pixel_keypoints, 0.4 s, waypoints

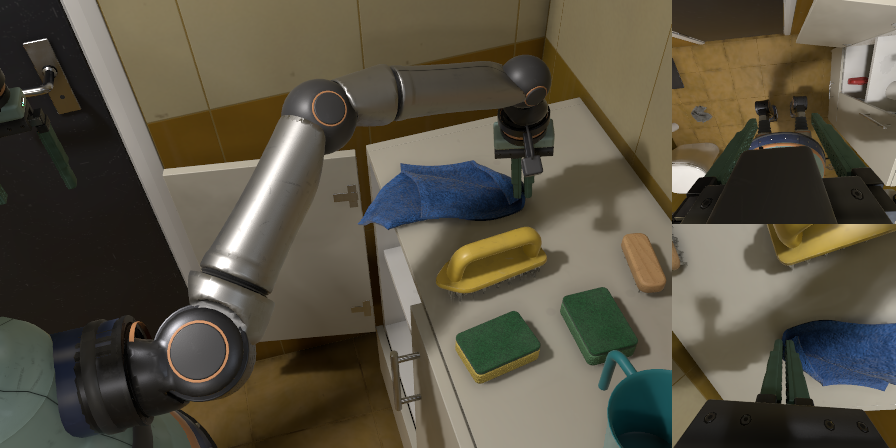R 290 -54 1087, 20 57 79, -97 3 23, 4. L -393 -49 910, 11 66 74, 97 -23 6, 80. Camera 1686, -11 -66 -74

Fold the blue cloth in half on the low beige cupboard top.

R710369502723432505711435506 L157336500
